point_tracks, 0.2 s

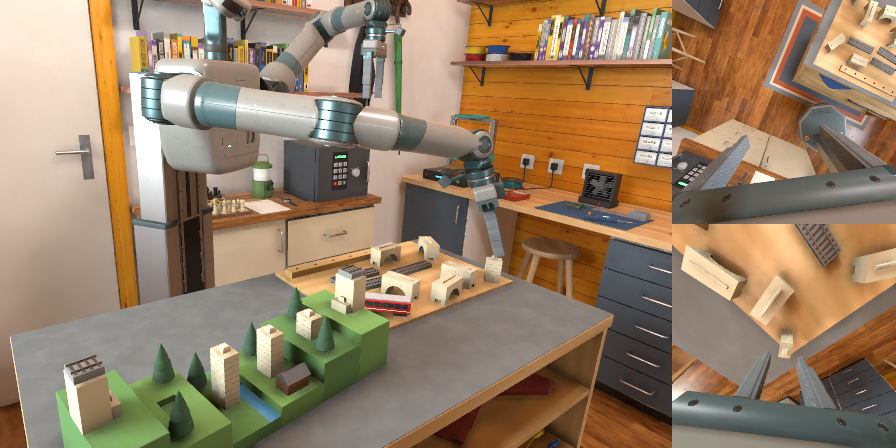R 396 58 1142, 29 93 21, 23 -28 93, 47. L 121 -431 1553, -4 96 29, -35 26 -90, 128. Base. Camera 470, 4 -96 -29
0: (485.5, 200.6, 1.117)
1: (497.9, 251.4, 1.111)
2: (495.3, 242.4, 1.174)
10: (373.8, 55.3, 1.518)
11: (365.0, 93.8, 1.486)
12: (377.4, 93.4, 1.620)
base: (0.000, 0.000, 0.000)

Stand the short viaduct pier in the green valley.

0: (484.2, 203.8, 1.121)
1: (497.0, 253.5, 1.119)
2: (494.8, 246.1, 1.171)
10: (373.8, 55.4, 1.519)
11: (365.1, 93.8, 1.487)
12: (377.5, 93.5, 1.620)
